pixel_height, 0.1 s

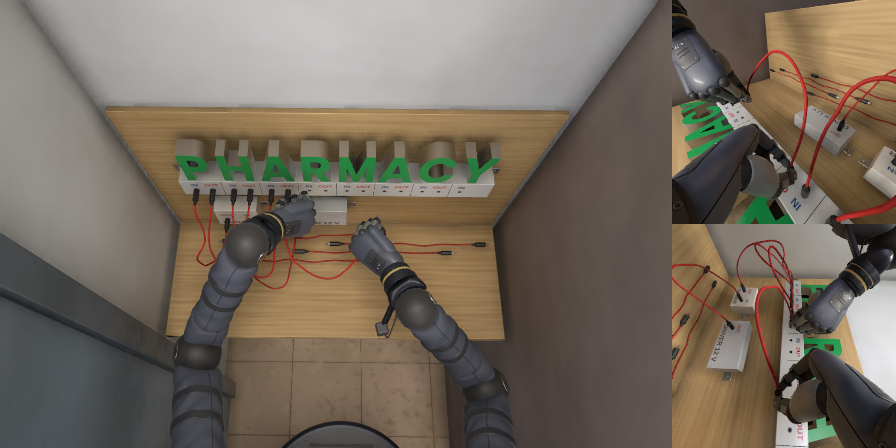R 78 1006 410, 18 55 81, -89 -26 37, 1, tips 14 35 125, 17 57 126, 7 45 63, -10 43 56, -22 42 51. L -95 984 458, -21 54 82, -93 -38 1, 0, tips 19 -37 124, 16 -58 125, 6 -43 68, -10 -41 61, -22 -40 55. Base. Camera 1287, 0 92 39, 100 0 0

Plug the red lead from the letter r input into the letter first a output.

R372227280500500500499t502511497i501490497m500500500r500499500l500500500 L287202303500500500501t497495499i501506498m500500500r500500499l501500499 B500500500
